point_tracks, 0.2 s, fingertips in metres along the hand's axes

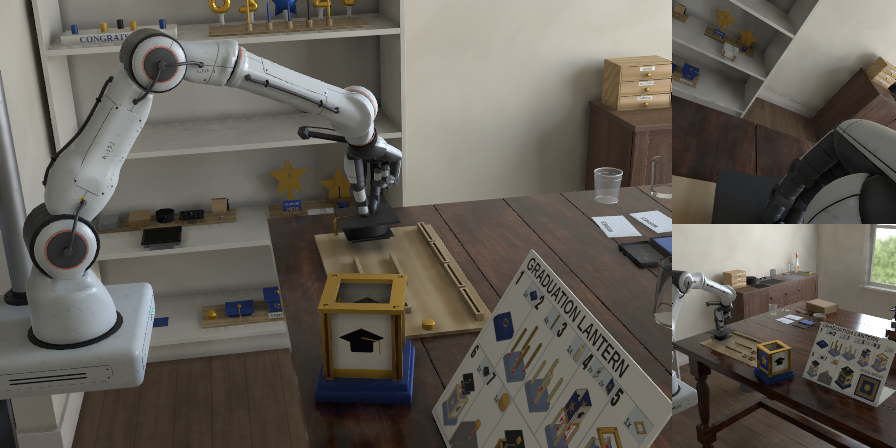R 65 -40 1944, 4 92 39, 29 -39 87, 4, tips 21 54 176, 34 78 178, 8 79 177, -14 58 81, -31 59 73. Base. Camera 778, -4 -93 -37
0: (362.3, 154.1, 1.897)
1: (362.6, 207.1, 1.934)
2: (365.4, 203.2, 1.955)
3 thumb: (0.021, 0.054, 0.176)
4 index: (0.034, 0.078, 0.178)
5 middle: (0.008, 0.079, 0.177)
6 ring: (-0.014, 0.058, 0.081)
7 little: (-0.031, 0.059, 0.073)
base: (0.000, 0.000, 0.000)

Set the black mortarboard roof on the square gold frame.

0: (362.1, 152.3, 1.892)
1: (362.6, 205.1, 1.931)
2: (365.0, 201.8, 1.948)
3 thumb: (0.023, 0.070, 0.171)
4 index: (0.032, 0.068, 0.174)
5 middle: (0.008, 0.073, 0.174)
6 ring: (-0.014, 0.060, 0.080)
7 little: (-0.030, 0.059, 0.073)
